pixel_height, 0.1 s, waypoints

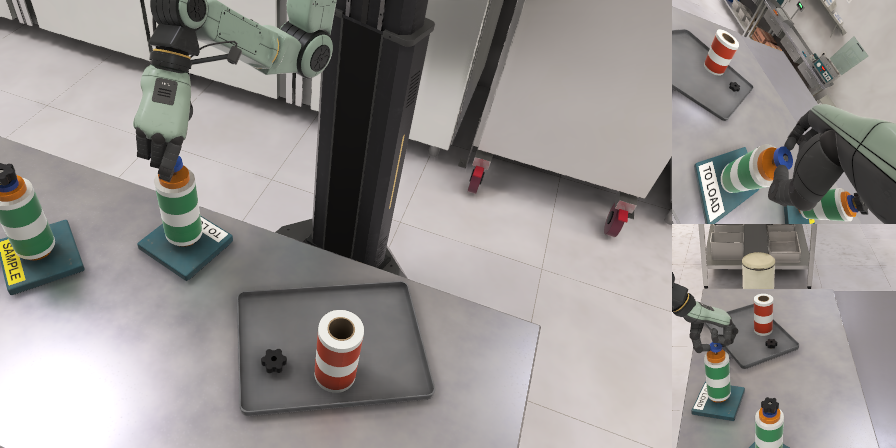R -239 704 766, -18 98 -3, -1 -3 -100, 17, tips 22 31 129, 23 80 130, 8 54 78, -14 51 69. Camera 917, 5 73 68, 100 -7 0

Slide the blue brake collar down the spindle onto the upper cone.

R170172200499502500496t501502499i501497499m500500500r500500500
